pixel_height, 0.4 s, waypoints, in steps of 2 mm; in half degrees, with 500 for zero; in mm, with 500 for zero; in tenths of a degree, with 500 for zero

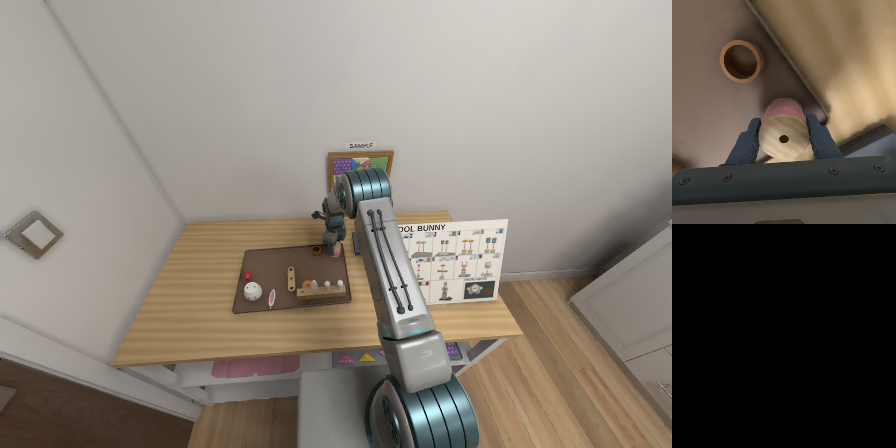R -6 765 642, 0 100 -1, 45 1 89, 49. Base. Camera 1562, 0 70 72, 100 0 0

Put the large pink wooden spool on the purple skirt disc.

R334244409500500500490 B500500500
